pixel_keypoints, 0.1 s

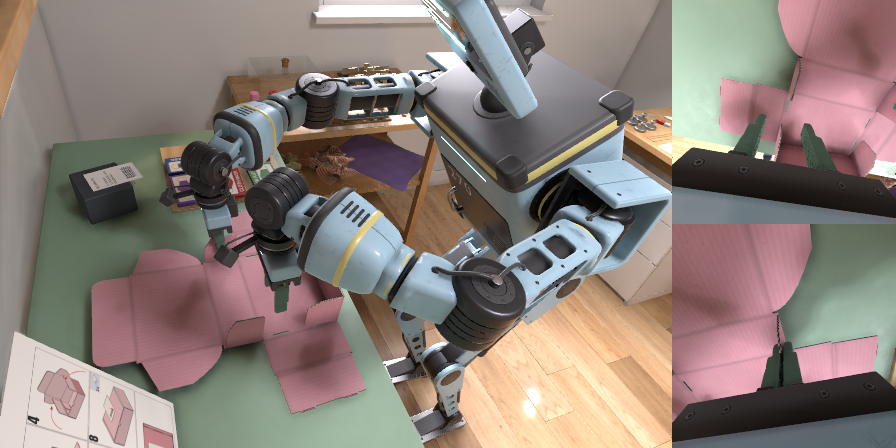R -251 42 991, -5 74 67, -37 -64 68, 2. L -104 118 789, -10 74 66, -37 -64 67, 50. Base. Camera 760, 10 -75 -65

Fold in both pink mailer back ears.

R388459506388528502386521498 L440526500 B500500500
